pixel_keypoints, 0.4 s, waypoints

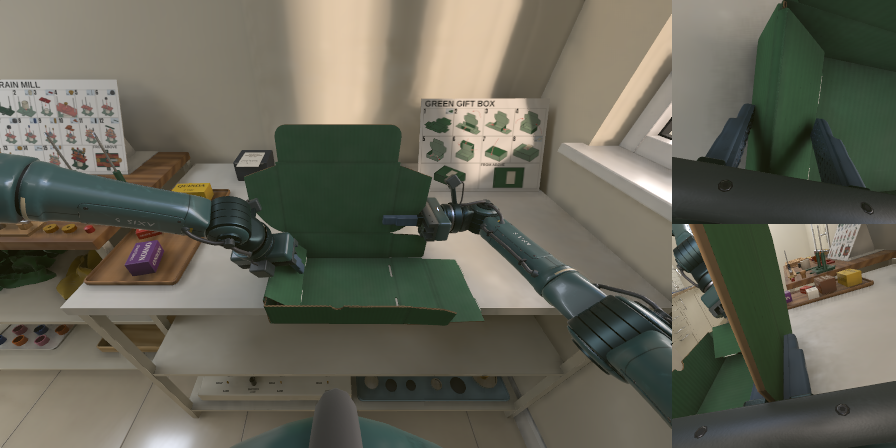R 117 -13 587, -100 1 2, 1 -58 81, 2. L -108 97 565, 25 48 84, 97 -11 -22, 54. Base. Head 0 39. Camera 480, 0 -78 -63

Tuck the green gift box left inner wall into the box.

R603491503550494509549489499 L431543514458576529432576504 B500500499 E495500
